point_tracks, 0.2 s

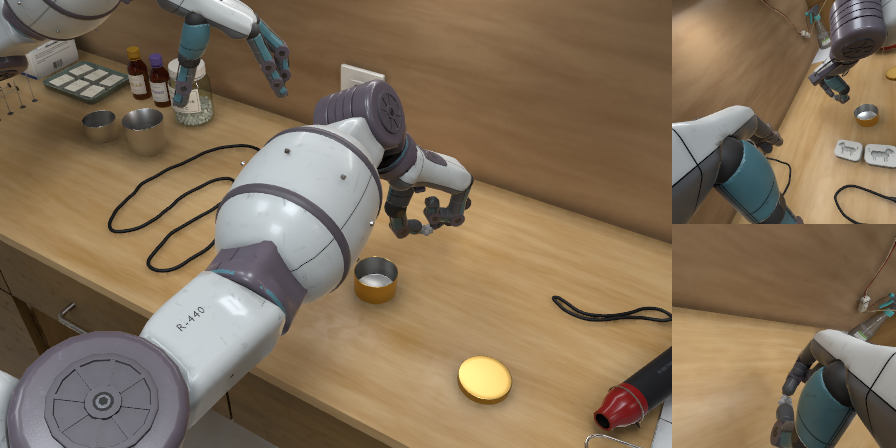R 132 11 949, 1 76 65, 95 -21 23, 5, tips 24 39 133, 27 73 136, 9 55 82. L -152 -193 945, 0 76 65, -97 16 -18, 119, tips 22 14 152, 30 -130 154, 6 -130 154. Camera 691, 0 -76 -65
0: (434.0, 162.7, 0.870)
1: (418.5, 232.2, 0.946)
2: (434.2, 228.6, 0.951)
3: (0.024, 0.039, 0.133)
4: (0.027, 0.073, 0.136)
5: (0.009, 0.055, 0.082)
10: (220.2, 8.1, 0.867)
11: (181.1, 95.0, 0.932)
12: (277.4, 83.4, 0.957)
13: (0.022, 0.014, 0.152)
14: (0.030, -0.130, 0.154)
15: (0.006, -0.130, 0.154)

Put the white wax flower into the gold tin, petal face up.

0: (411.1, 171.6, 0.850)
1: (398.0, 241.5, 0.926)
2: (410.9, 238.5, 0.931)
3: (0.024, 0.043, 0.132)
4: (0.027, 0.070, 0.134)
5: (0.009, 0.054, 0.082)
10: (220.2, 8.1, 0.867)
11: (181.0, 95.0, 0.932)
12: (277.4, 83.3, 0.957)
